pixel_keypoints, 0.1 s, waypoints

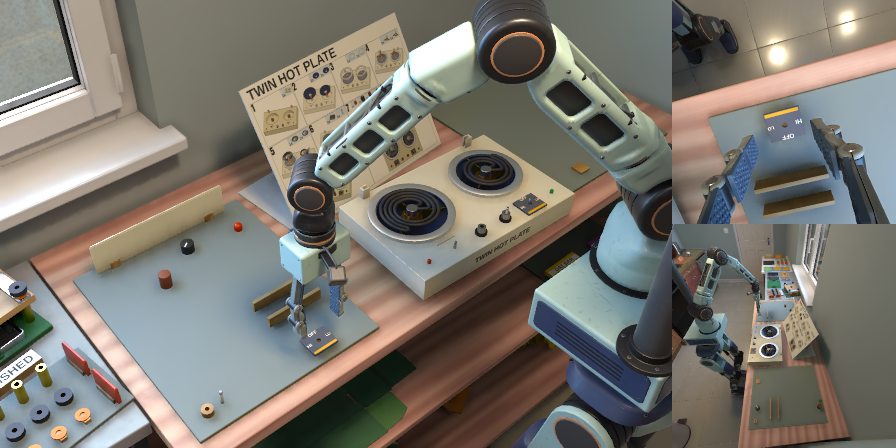R -29 151 1330, 1 75 67, -77 43 -47, 65. Base. Camera 1085, -1 -75 -67

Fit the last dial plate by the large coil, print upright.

R480577516501633515463670515 B500501500
